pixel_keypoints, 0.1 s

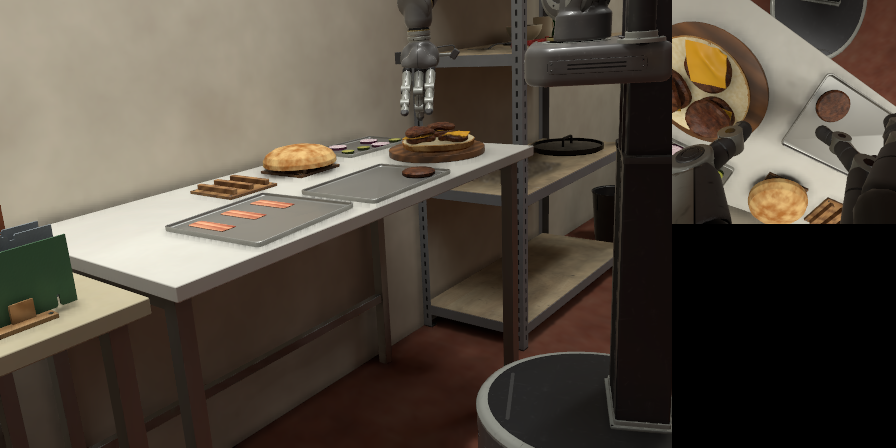R 230 -307 1884, 8 96 28, -22 29 -93, 87, tips 0 -56 175, 30 124 157, 0 54 178, -30 124 157. Base. Camera 1252, -8 -96 -28

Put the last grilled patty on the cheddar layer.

R581266488591330487574339489t500499500i500500500m500501500r500500500 B500500500
